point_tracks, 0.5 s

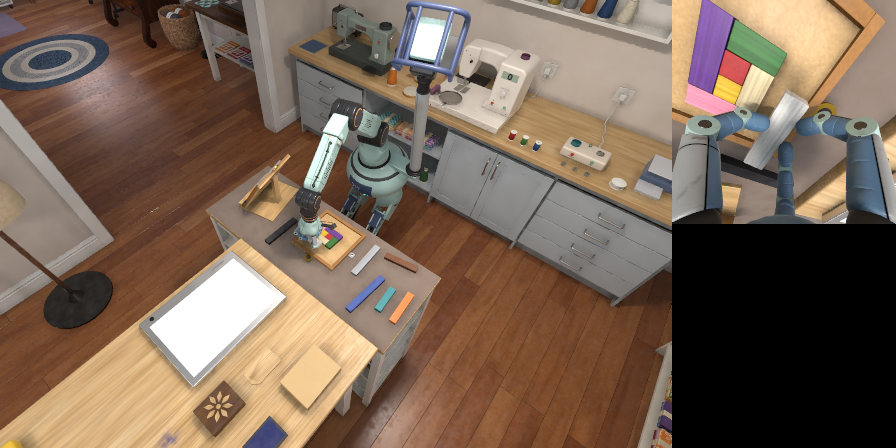R -100 68 1494, -1 62 78, -65 59 -48, 30, tips 0 -26 134, 17 13 132, -18 13 132. Base. Camera 2126, 0 -62 -79
0: (309.3, 221.3, 1.400)
1: (314.8, 236.0, 1.506)
2: (306.4, 243.5, 1.482)
3: (0.000, -0.026, 0.134)
4: (0.017, 0.013, 0.132)
5: (-0.018, 0.013, 0.132)
base: (0.000, 0.000, 0.000)

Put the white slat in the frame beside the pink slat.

0: (316.7, 224.3, 1.397)
1: (320.7, 239.9, 1.499)
2: (314.9, 245.3, 1.482)
3: (0.000, -0.020, 0.131)
4: (0.016, 0.008, 0.131)
5: (-0.016, 0.009, 0.130)
